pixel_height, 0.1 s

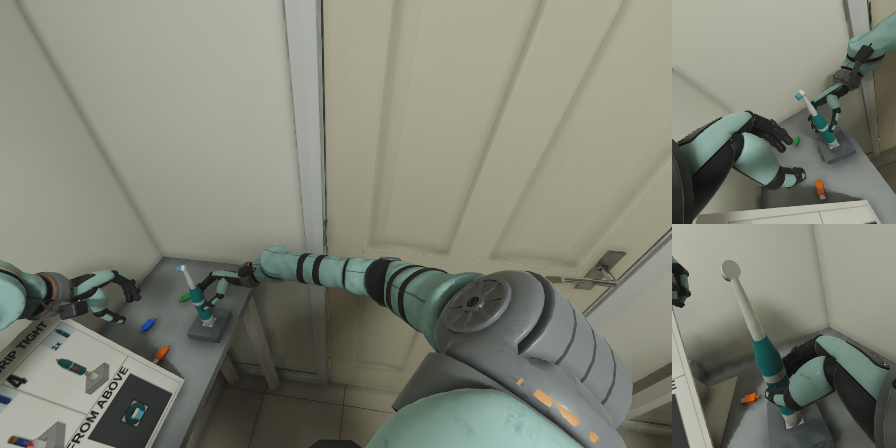R -320 573 386, -57 44 -69, -77 1 64, 20, tips 13 23 104, 18 56 105, 4 56 105. L -383 444 288, 17 99 1, 11 -1 -99, 33, tips 13 -17 104, 21 -62 106, 5 -62 106. Base. Camera 676, 0 64 77, 100 -1 0

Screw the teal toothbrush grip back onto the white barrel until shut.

R200302105501526500485t503526490i499483494m500491497 L125306233500500500501t500500500 B500500500
